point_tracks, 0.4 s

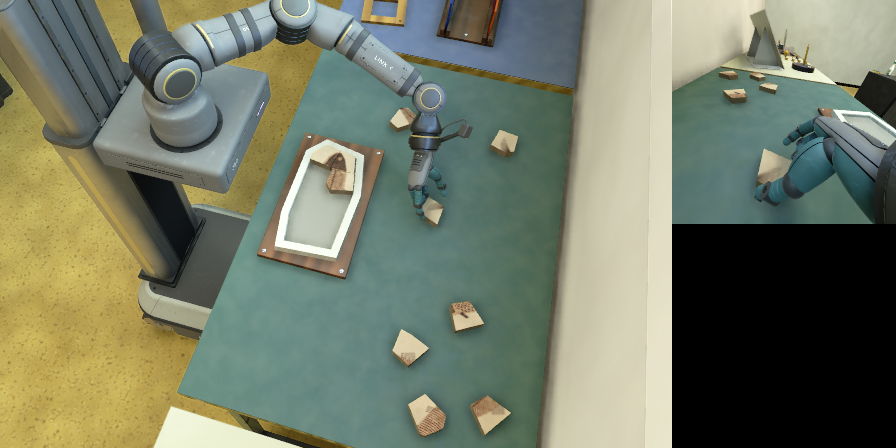R 203 -43 1154, 42 72 55, -66 66 -37, 42, tips 13 2 105, 13 77 105, 5 36 62. Base. Camera 1025, 0 -49 -87
0: (412.0, 157.5, 1.088)
1: (440.2, 193.2, 1.166)
2: (422.7, 212.2, 1.143)
3: (0.013, 0.002, 0.105)
4: (0.013, 0.077, 0.105)
5: (0.005, 0.036, 0.062)
base: (0.000, 0.000, 0.000)

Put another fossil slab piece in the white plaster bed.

0: (411.0, 163.9, 1.105)
1: (437.6, 200.1, 1.181)
2: (423.0, 216.1, 1.161)
3: (0.013, 0.008, 0.105)
4: (0.013, 0.068, 0.105)
5: (0.005, 0.036, 0.063)
